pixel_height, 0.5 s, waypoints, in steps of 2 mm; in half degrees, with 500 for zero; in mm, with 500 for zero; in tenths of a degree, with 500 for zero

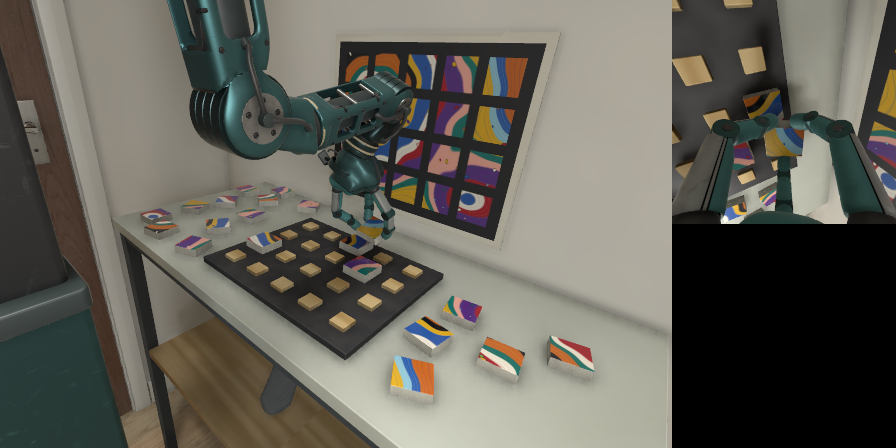R 75 280 647, 25 94 24, 95 -28 14, 42, tips 0 -17 152, 15 9 152, -46 27 153. Base. Camera 1194, 2 41 91, 100 -6 0

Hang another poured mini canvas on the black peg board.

R382238457491587533486t500503499i494496497m512493499 B500500500
